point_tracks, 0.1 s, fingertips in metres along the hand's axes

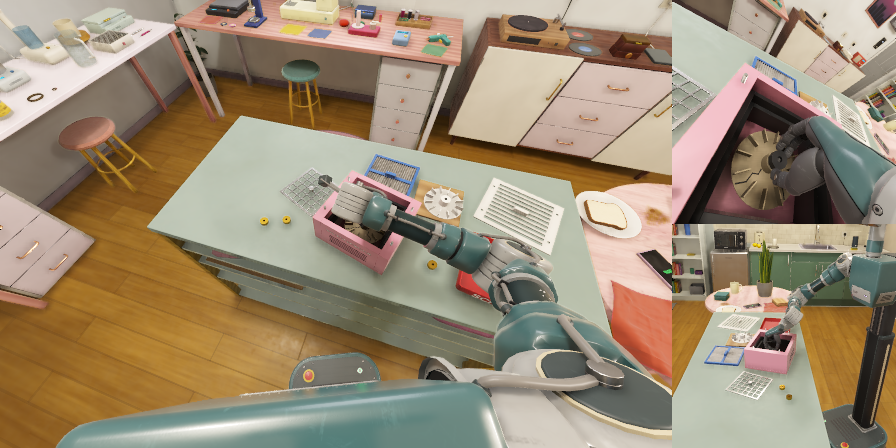R 93 -15 715, -1 52 85, 69 -61 38, 25, tips 15 26 125, 24 67 125, 6 64 125, -10 40 66, -22 40 59. Base. Head -5 58. Camera 666, 0 -53 -85
0: (372.2, 192.3, 0.612)
1: (361.4, 222.4, 0.706)
2: (371.1, 213.3, 0.723)
3 thumb: (0.015, 0.026, 0.125)
4 index: (0.024, 0.067, 0.125)
5 middle: (0.006, 0.064, 0.125)
6 ring: (-0.010, 0.040, 0.066)
7 little: (-0.022, 0.040, 0.059)
base: (0.000, 0.000, 0.000)
head: (-0.086, 1.012)

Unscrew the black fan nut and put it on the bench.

0: (371.8, 192.4, 0.613)
1: (363.1, 220.7, 0.710)
2: (369.0, 215.1, 0.720)
3 thumb: (0.016, 0.036, 0.123)
4 index: (0.023, 0.061, 0.124)
5 middle: (0.006, 0.062, 0.124)
6 ring: (-0.010, 0.040, 0.063)
7 little: (-0.021, 0.040, 0.057)
head: (-0.084, 1.009)
